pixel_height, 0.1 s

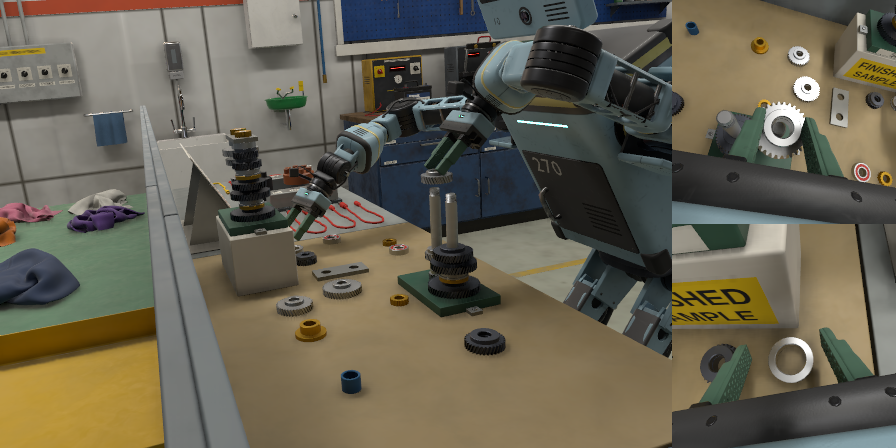R -154 417 1500, -61 71 -36, -51 0 86, 74. L 184 216 1178, -67 71 -21, -31 -1 95, 39. Base. Camera 475, -2 26 97, 100 8 0

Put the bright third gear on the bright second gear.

R290231058 L436166258500500500487 B500500500
